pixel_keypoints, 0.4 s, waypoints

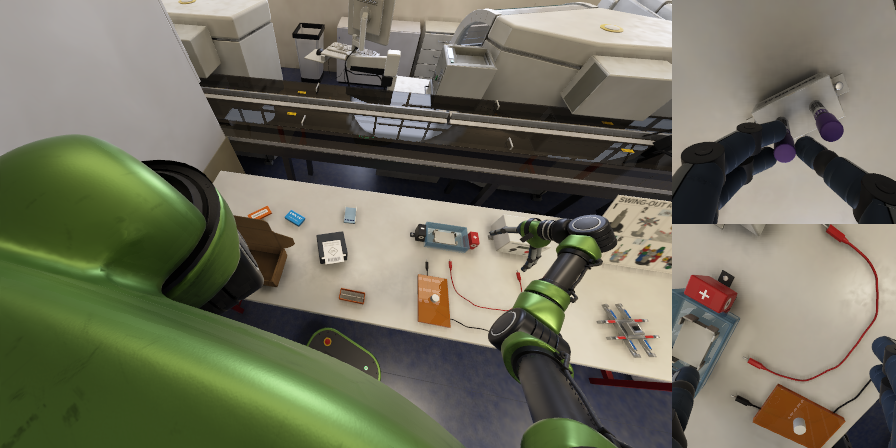R 612 89 788, 0 52 85, 45 76 -47, 126, tips 0 -75 146, 12 74 147, -12 74 147. L -563 -61 1017, 0 52 86, -74 -58 35, 9, tips 0 17 145, 12 -7 147, -12 -12 147. Base. Camera 931, 0 -52 -85

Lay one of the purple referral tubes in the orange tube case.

R697511500 L356442457370468459372471464t500492498i500503498m500507498 B500500500
